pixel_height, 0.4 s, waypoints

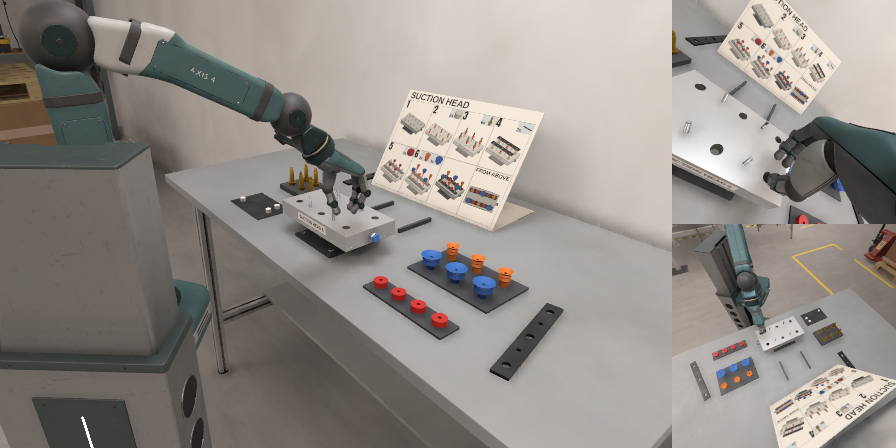R 14 393 907, 0 100 0, 90 0 43, 19, tips 15 31 123, 23 66 125, 6 65 124. Base. Camera 511, 0 43 90, 100 1 0

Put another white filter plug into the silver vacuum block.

R318183147500477500507t500495501i500501500m500503501 B500500500
